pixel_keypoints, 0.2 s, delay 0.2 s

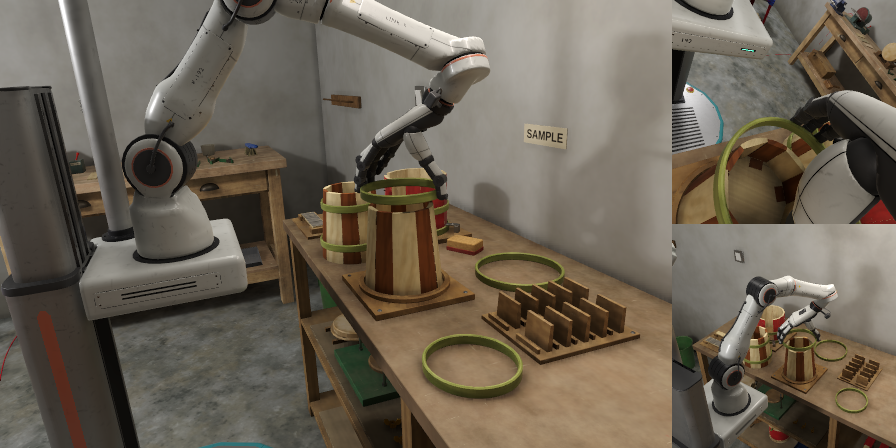R 138 -69 1064, 7 95 31, -83 -12 55, 136, tips 22 -30 167, 30 164 167, 6 166 168, -18 161 167, -40 154 141. Base. Camera 494, -8 -95 -30

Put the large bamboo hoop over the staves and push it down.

R561369494596456493531449493t497509503i499488505m501492502r502492503l500500500 B500500500
